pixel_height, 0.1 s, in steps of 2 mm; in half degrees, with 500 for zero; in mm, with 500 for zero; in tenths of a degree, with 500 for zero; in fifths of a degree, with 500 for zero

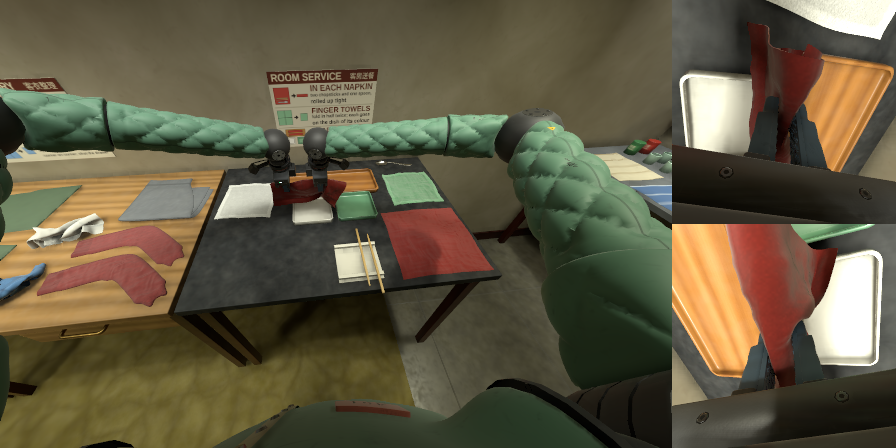R -59 510 683, -3 95 30, 11 30 -95, 16. L -183 509 675, -3 95 32, -9 -32 94, 12. Base. Head -7 46. Camera 1431, 0 72 69, 100 0 0

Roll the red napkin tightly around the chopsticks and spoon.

R319185460500500500498 L286186461500500500498 B500493500 E500500
